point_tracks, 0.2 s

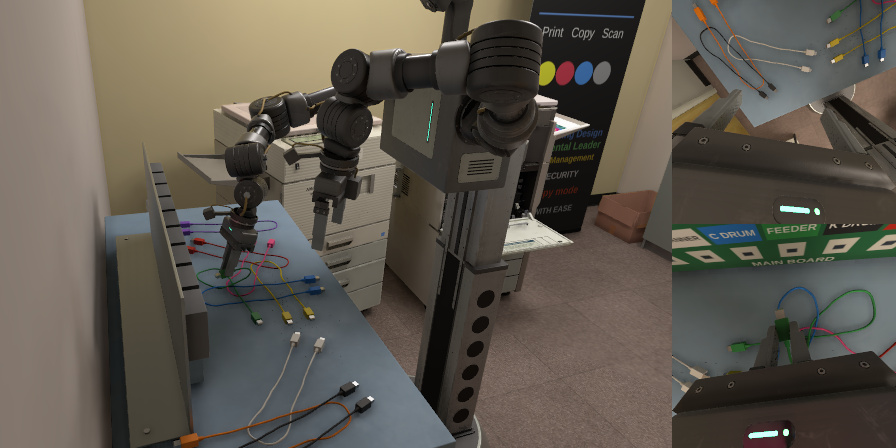R -272 113 1350, -33 91 24, -53 -39 75, 17. L -15 10 1006, -14 88 45, 29 -40 87, 110. Base. Camera 789, 6 -90 -43
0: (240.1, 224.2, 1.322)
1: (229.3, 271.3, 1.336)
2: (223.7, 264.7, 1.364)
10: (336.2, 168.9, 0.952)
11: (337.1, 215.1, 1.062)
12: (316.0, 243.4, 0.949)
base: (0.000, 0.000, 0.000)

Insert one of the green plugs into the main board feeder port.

0: (229.8, 233.6, 1.326)
1: (213.3, 277.1, 1.348)
2: (211.7, 273.2, 1.364)
10: (336.2, 169.2, 0.951)
11: (337.1, 215.4, 1.062)
12: (316.0, 243.7, 0.949)
